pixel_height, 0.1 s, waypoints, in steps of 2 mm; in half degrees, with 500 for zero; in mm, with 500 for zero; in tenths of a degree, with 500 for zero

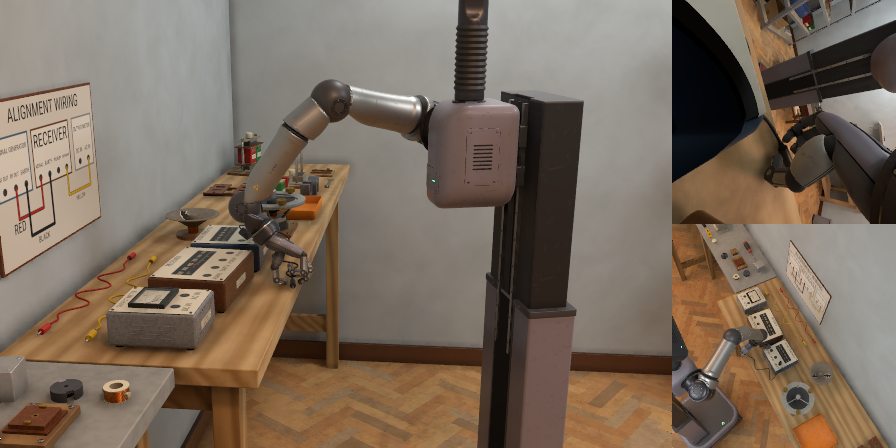R -94 560 1537, 6 94 -32, 98 0 18, 12, tips 14 22 90, 14 57 92, 5 36 62, -9 34 56. Base. Camera 1418, 0 26 96, 100 0 0

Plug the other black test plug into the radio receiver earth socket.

R292285429500500500497t500504501i500496500m500501499r500500500 B500500500
